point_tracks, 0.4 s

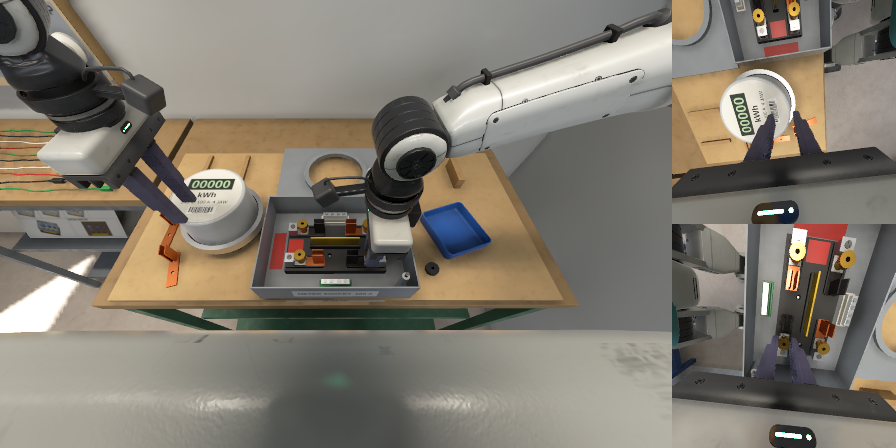R 69 58 436, 0 54 84, 1 -84 54, 20. L -266 -30 387, 0 54 84, 0 84 -54, 34. Base. Head 0 57. Camera 474, 0 -54 -84
0: (381.3, 218.6, 0.335)
1: (371.4, 262.7, 0.425)
2: (369.8, 243.7, 0.447)
10: (125.8, 148.6, 0.285)
11: (174.7, 218.3, 0.372)
12: (186.2, 193.3, 0.401)
base: (0.000, 0.000, 0.000)
head: (-0.002, 1.002)

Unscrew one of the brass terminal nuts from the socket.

0: (380.7, 219.0, 0.335)
1: (371.3, 266.6, 0.421)
2: (368.9, 240.5, 0.451)
10: (125.7, 148.6, 0.286)
11: (174.5, 218.4, 0.372)
12: (186.0, 193.4, 0.401)
head: (-0.002, 1.000)
